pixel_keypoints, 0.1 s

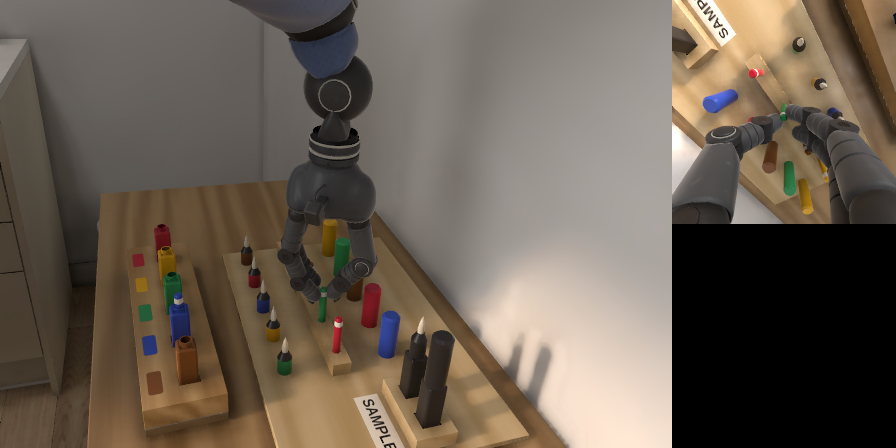R -14 79 772, -6 88 47, -95 -20 25, 7, tips 0 -13 177, 15 10 178, -15 22 178. Camera 517, 6 -88 -47

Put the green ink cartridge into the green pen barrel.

R494447488496573490481567488t500506498i500493497m500500500
